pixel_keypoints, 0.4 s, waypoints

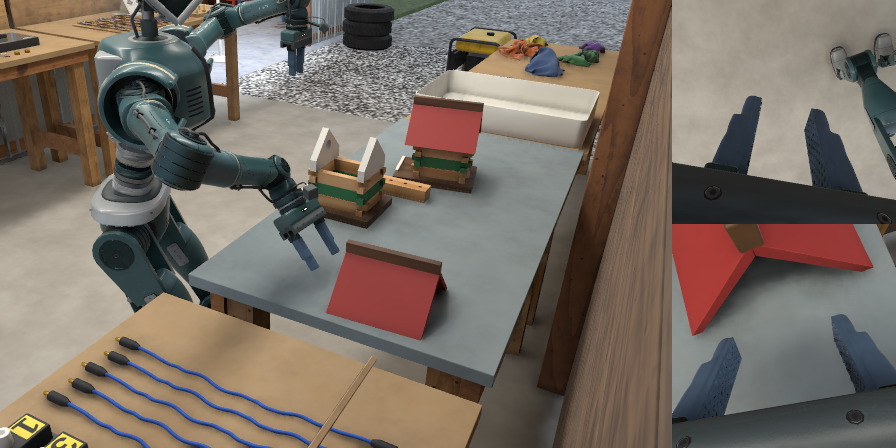R -27 69 1312, 51 85 7, -53 38 -75, 70. L -120 -465 1850, -4 88 47, -45 40 -80, 35. Base. Camera 736, 4 -88 -47

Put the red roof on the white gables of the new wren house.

R486438452513510457500525474 L460209500455272500464267500 B500500500
